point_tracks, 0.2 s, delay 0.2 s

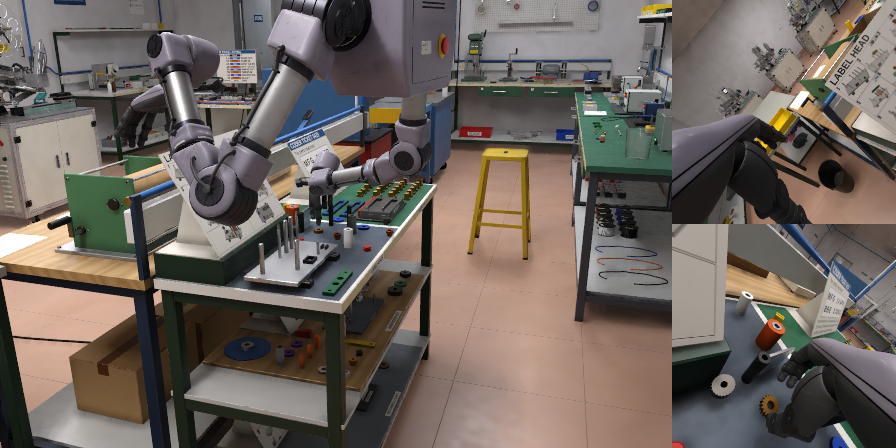R -61 -19 1978, 1 94 34, -18 -33 93, 42, tips 15 19 124, 23 75 126, 5 75 125, -11 40 66, -27 37 60. L -380 -161 1299, -17 96 22, 82 27 -51, 96, tips 15 12 123, 26 -105 124, 5 -106 125, -16 -106 122, -40 -102 103. Base. Camera 1424, -2 -95 -30
0: (315.0, 181.0, 1.937)
1: (317.4, 220.3, 1.949)
2: (314.4, 214.1, 2.006)
3: (0.015, 0.019, 0.124)
4: (0.023, 0.075, 0.126)
5: (0.005, 0.075, 0.125)
6: (-0.011, 0.040, 0.066)
7: (-0.027, 0.037, 0.060)
10: (160.3, 88.7, 1.273)
11: (172.8, 151.9, 1.270)
12: (135.8, 140.8, 1.329)
13: (0.015, 0.012, 0.123)
14: (0.026, -0.105, 0.124)
15: (0.005, -0.106, 0.125)
16: (-0.016, -0.106, 0.122)
17: (-0.040, -0.102, 0.103)
base: (0.000, 0.000, 0.000)

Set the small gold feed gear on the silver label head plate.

0: (316.3, 190.2, 1.944)
1: (318.8, 229.4, 1.955)
2: (315.6, 222.9, 2.013)
3: (0.014, 0.018, 0.124)
5: (0.005, 0.076, 0.125)
10: (160.3, 88.7, 1.273)
11: (172.9, 152.0, 1.270)
12: (135.8, 140.8, 1.329)
